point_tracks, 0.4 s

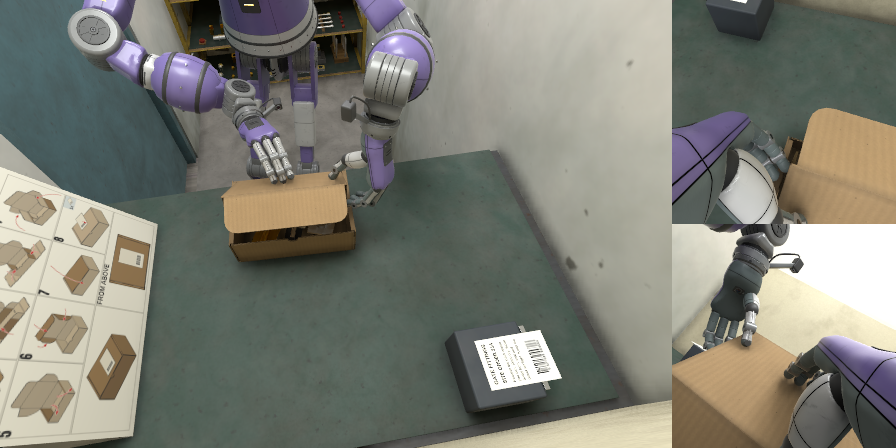R -110 -101 759, 36 92 17, 26 8 -96, 96, tips 15 -10 123, 21 104 125, 4 104 125, -13 105 121. L 15 -70 697, -61 29 73, -58 -79 -17, 44, tips 15 -17 124, 21 -77 125, 4 -76 126, -12 -77 121. Base. Camera 1557, -3 -53 -85
0: (259.7, 119.5, 0.739)
1: (279.1, 176.2, 0.815)
2: (286.0, 173.5, 0.704)
3: (0.015, -0.010, 0.123)
4: (0.021, 0.104, 0.125)
5: (0.004, 0.104, 0.125)
6: (-0.013, 0.105, 0.121)
10: (387.9, 160.8, 0.609)
11: (333.1, 173.2, 0.692)
12: (352.5, 200.2, 0.703)
13: (0.015, -0.017, 0.124)
14: (0.021, -0.077, 0.125)
15: (0.004, -0.076, 0.126)
16: (-0.012, -0.077, 0.121)
base: (0.000, 0.000, 0.000)

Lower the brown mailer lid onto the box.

0: (259.7, 120.1, 0.739)
1: (279.1, 176.6, 0.816)
2: (286.0, 174.2, 0.704)
4: (0.021, 0.103, 0.125)
10: (394.6, 152.1, 0.591)
11: (343.4, 164.2, 0.684)
12: (359.7, 190.9, 0.690)
13: (0.016, -0.021, 0.124)
14: (0.021, -0.075, 0.125)
